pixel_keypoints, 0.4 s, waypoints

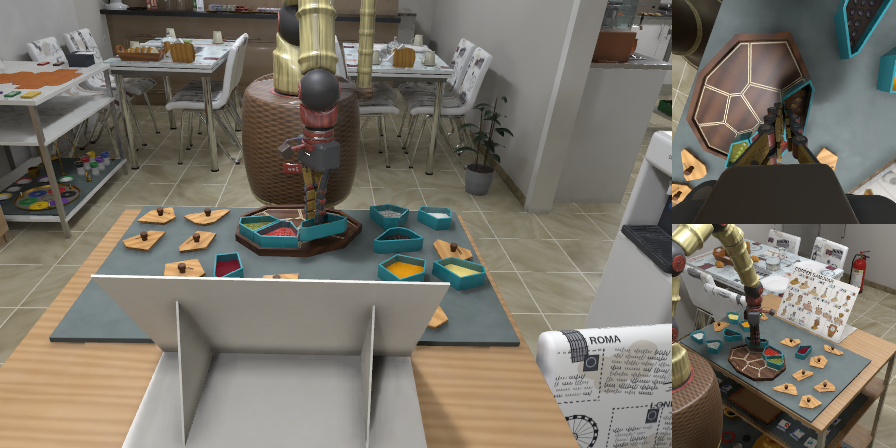R -42 -21 1091, -3 88 48, 60 40 -69, 3. Base. Camera 599, 3 -87 -48

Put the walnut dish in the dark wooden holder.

R480424510477495507481499512 B500500500
